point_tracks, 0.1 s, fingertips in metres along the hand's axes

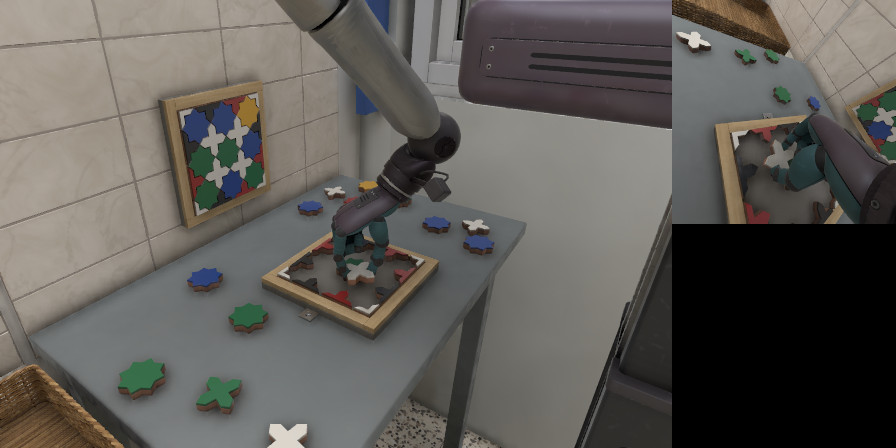R 35 73 717, 1 89 46, -99 8 -14, 15, tips 15 24 124, 15 65 126, 7 44 66, -10 42 58, -22 41 53. Base. Camera 449, -1 -89 -47
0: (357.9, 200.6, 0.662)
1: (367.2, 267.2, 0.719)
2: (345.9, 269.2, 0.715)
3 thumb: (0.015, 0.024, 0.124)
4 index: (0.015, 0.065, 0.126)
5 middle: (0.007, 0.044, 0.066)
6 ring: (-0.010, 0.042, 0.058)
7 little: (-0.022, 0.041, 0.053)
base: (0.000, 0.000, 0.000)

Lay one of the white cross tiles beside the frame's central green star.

0: (357.5, 209.2, 0.668)
1: (362.5, 274.9, 0.725)
2: (350.1, 276.1, 0.722)
3 thumb: (0.015, 0.033, 0.123)
4 index: (0.016, 0.057, 0.123)
6 ring: (-0.011, 0.042, 0.058)
7 little: (-0.021, 0.040, 0.053)
